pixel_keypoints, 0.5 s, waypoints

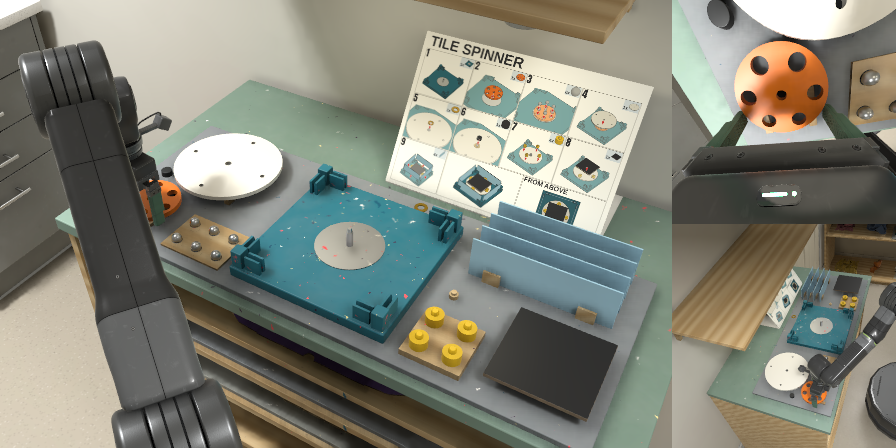R -373 -34 1369, 1 76 65, 78 40 -48, 110. Base. Camera 888, -1 -76 -65

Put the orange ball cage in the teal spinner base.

R290392501282452500325489502
